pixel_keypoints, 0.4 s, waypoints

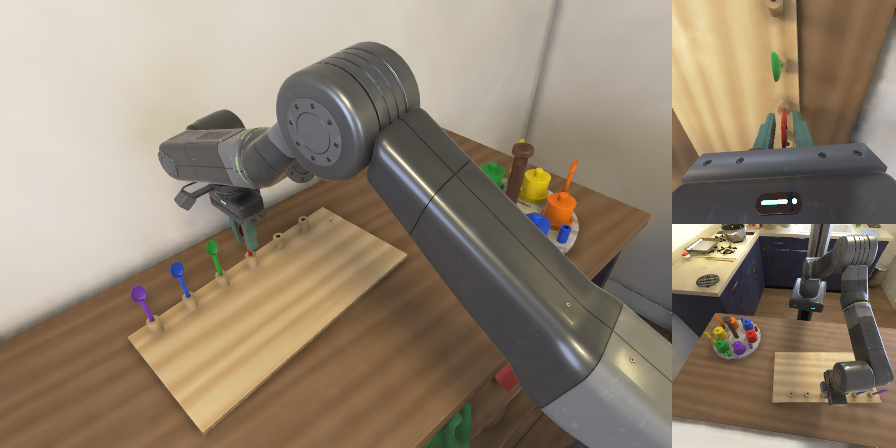R -175 31 843, 7 77 64, -71 -41 57, 24. Base. Camera 631, -7 -77 -64

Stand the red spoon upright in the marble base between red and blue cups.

R397447500413525508407518492 B500500500
